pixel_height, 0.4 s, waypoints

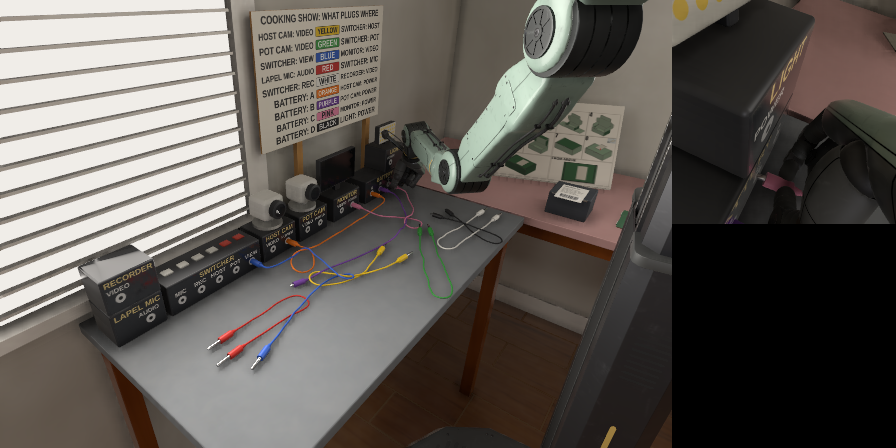R 211 613 1367, -39 92 5, 59 21 78, 0, tips 20 42 129, 25 66 131, 8 54 76, -14 52 67. Base. Camera 635, 0 48 88, 100 -1 0

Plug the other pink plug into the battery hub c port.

R395188019499501499500t504521489i504479484m500500500r500500500 B500500500
